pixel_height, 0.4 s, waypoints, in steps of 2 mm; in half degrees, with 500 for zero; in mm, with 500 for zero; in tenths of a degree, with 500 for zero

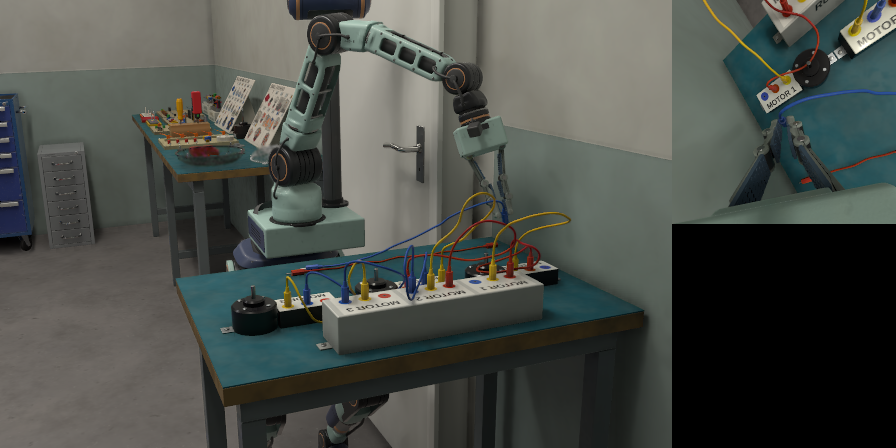R 336 370 1467, 27 93 -25, -96 26 -5, 11. Base. Camera 1333, -1 26 97, 100 2 0

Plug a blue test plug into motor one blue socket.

R524215476473481510489 B500500500
